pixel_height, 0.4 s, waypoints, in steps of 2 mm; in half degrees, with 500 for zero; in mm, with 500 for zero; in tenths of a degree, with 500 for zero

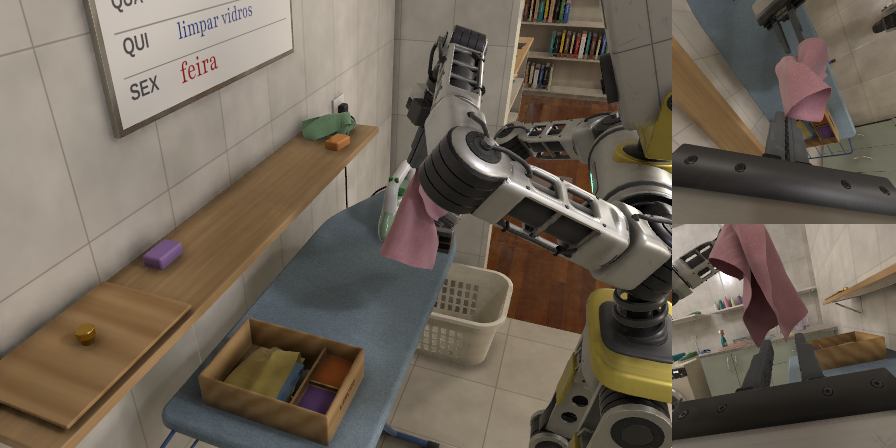R 156 623 981, -37 -31 -87, -92 1 39, 28. L 135 396 913, -28 95 14, 37 24 -90, 2. Base. Camera 1653, -1 50 87, 100 2 0

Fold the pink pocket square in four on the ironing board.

R412249518500500500500 L415159628500500500498
